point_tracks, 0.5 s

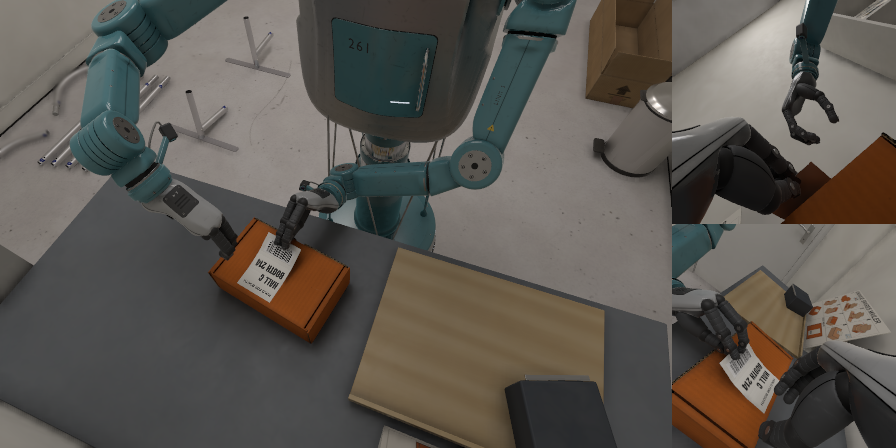R -207 29 661, 3 52 85, 84 45 -30, 32, tips 15 23 125, 21 70 125, 4 70 125. L -101 32 732, -49 85 -19, 17 31 94, 0, tips 15 -41 123, 21 -50 125, 3 -50 125. Base. Camera 1499, -3 -53 -85
0: (190.8, 199.5, 0.559)
1: (203.9, 232.8, 0.669)
2: (226.5, 246.7, 0.653)
3: (0.015, 0.023, 0.125)
4: (0.021, 0.070, 0.125)
5: (0.004, 0.070, 0.125)
10: (313.1, 187.3, 0.755)
11: (283.4, 241.1, 0.741)
12: (280.3, 238.3, 0.723)
13: (0.015, -0.041, 0.123)
14: (0.021, -0.050, 0.125)
15: (0.003, -0.050, 0.125)
base: (0.000, 0.000, 0.000)

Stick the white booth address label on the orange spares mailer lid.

0: (214.7, 221.8, 0.568)
1: (223.7, 251.0, 0.678)
2: (246.5, 265.2, 0.662)
4: (0.021, 0.070, 0.126)
10: (313.1, 187.3, 0.755)
11: (283.5, 241.2, 0.741)
12: (280.3, 238.4, 0.722)
13: (0.020, -0.076, 0.104)
14: (0.017, -0.020, 0.108)
15: (0.006, -0.035, 0.116)
